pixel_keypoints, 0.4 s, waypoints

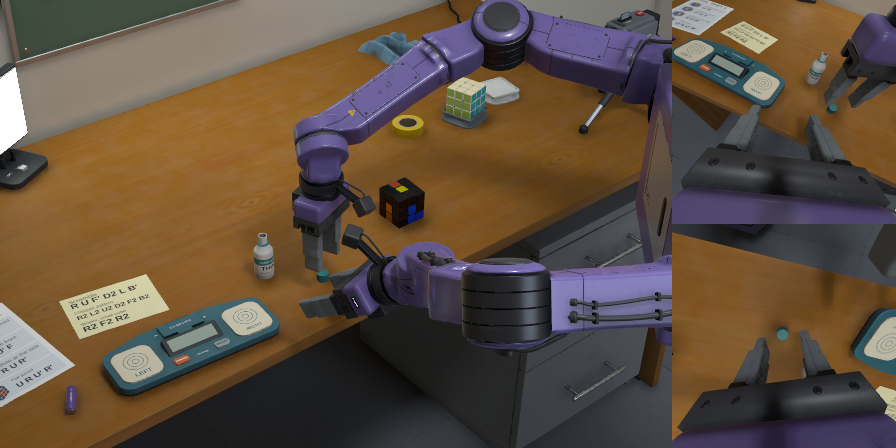R -22 49 1812, 1 82 57, -50 50 -71, 45. L -17 106 1674, -67 18 72, 58 -47 66, 64. Camera 1134, 0 -82 -57

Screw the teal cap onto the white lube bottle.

R486478513493557509479579517 L544587500
